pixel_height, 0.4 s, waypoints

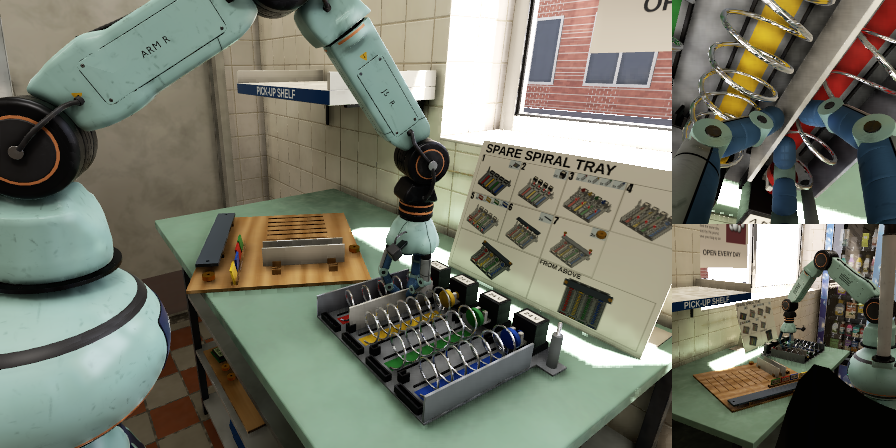R 133 396 703, -3 100 3, -51 -4 86, 18, tips 0 -9 147, 17 11 147, -19 11 147. Base. Camera 451, 0 35 94, 100 0 0

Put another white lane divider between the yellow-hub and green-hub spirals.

R407287058500500500502t500499500i500500500m499500499 B500500500
